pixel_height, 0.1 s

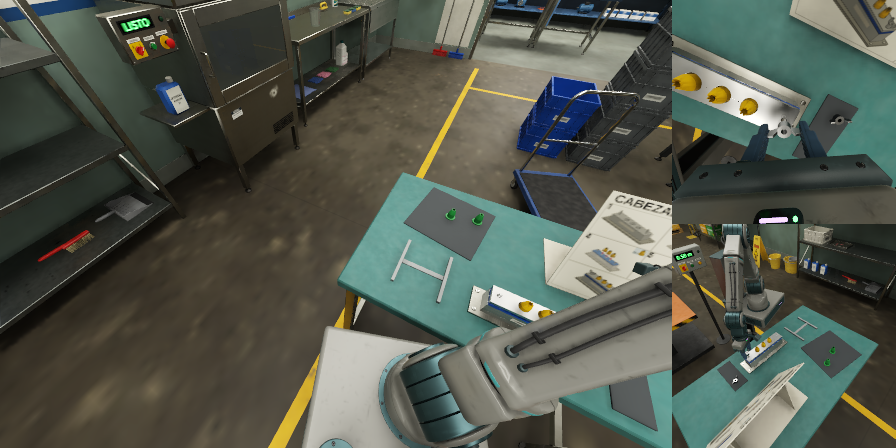R 615 578 147, 0 100 0, 100 0 0, 43. Base. Camera 688, 0 78 63, 100 0 0

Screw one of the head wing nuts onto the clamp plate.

R604334101500500500489 B500500500
